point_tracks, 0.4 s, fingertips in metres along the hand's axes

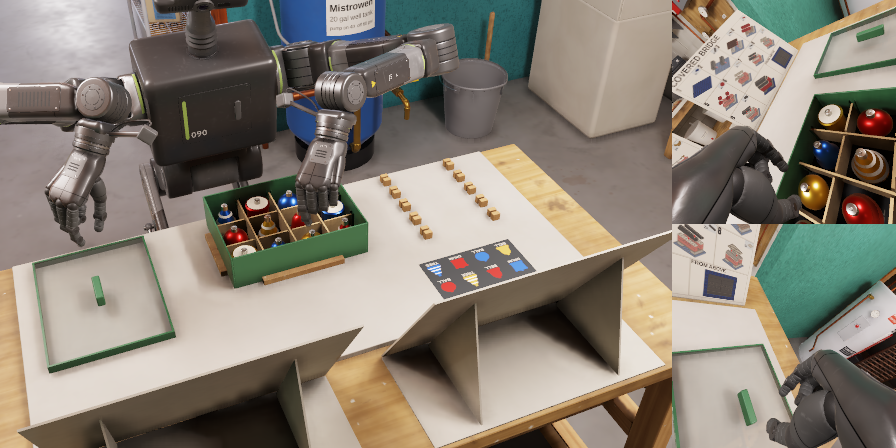R -417 14 1310, -1 80 60, -46 53 -71, 17, tips 15 25 124, 16 69 126, 6 44 74, -10 40 66, -21 39 60. L -42 -21 1407, 0 80 60, 35 -56 75, 17, tips 15 -24 124, 15 -70 125, 6 -43 70, -10 -40 62, -22 -39 56. Base. Camera 1852, -1 -78 -63
0: (74.2, 171.4, 1.238)
1: (95.4, 225.4, 1.323)
2: (80.4, 237.1, 1.297)
3 thumb: (0.015, 0.025, 0.124)
4 index: (0.016, 0.069, 0.126)
5 middle: (0.006, 0.044, 0.074)
6 ring: (-0.010, 0.040, 0.066)
7 little: (-0.021, 0.039, 0.060)
10: (310.6, 154.7, 1.335)
11: (315.8, 205.6, 1.421)
12: (308.2, 217.0, 1.393)
13 thumb: (0.015, -0.024, 0.124)
14 index: (0.015, -0.070, 0.125)
15 middle: (0.006, -0.043, 0.070)
16 ring: (-0.010, -0.040, 0.062)
17 little: (-0.022, -0.039, 0.056)
base: (0.000, 0.000, 0.000)

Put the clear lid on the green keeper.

0: (75.6, 191.4, 1.240)
1: (97.9, 245.2, 1.323)
2: (78.4, 254.4, 1.302)
3 thumb: (0.015, 0.024, 0.125)
4 index: (0.015, 0.069, 0.126)
10: (344.9, 115.8, 1.332)
11: (346.2, 168.9, 1.419)
12: (344.1, 180.1, 1.389)
15 middle: (0.006, -0.042, 0.073)
16 ring: (-0.010, -0.040, 0.065)
17 little: (-0.021, -0.039, 0.060)
